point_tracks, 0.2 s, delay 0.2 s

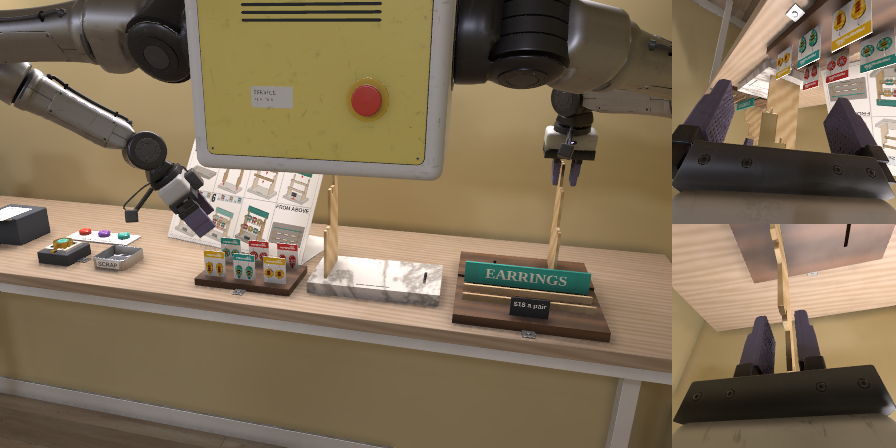R 480 -98 1170, 4 88 47, -97 -8 25, 24. L -265 -10 1114, 55 73 40, -23 -32 92, 94. Base. Camera 508, 0 -95 -32
0: (572.1, 121.2, 1.113)
1: (574.2, 177.0, 1.164)
2: (552.1, 175.6, 1.175)
10: (162.3, 171.7, 1.066)
11: (202.3, 209.4, 1.166)
12: (203.2, 227.1, 1.061)
base: (0.000, 0.000, 0.000)

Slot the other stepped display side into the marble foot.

0: (571.6, 124.7, 1.115)
1: (573.9, 180.1, 1.167)
2: (551.7, 178.8, 1.178)
10: (162.4, 171.7, 1.066)
11: (202.5, 209.4, 1.166)
12: (203.4, 227.1, 1.061)
